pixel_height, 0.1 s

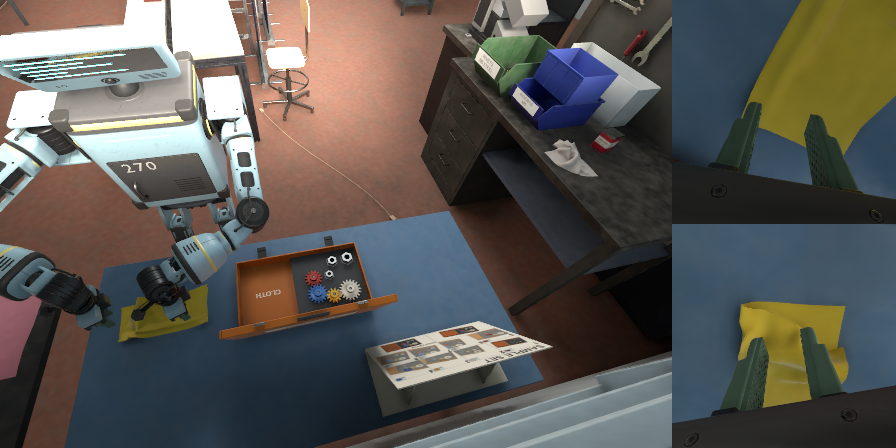R -643 949 298, -1 100 0, -55 0 84, 29. L -433 964 331, 0 100 -1, -54 1 84, 38. Base. Camera 1041, 4 81 58, 100 -5 0

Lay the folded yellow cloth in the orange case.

R101313101500483500499 L179307079500482500503 B500500500
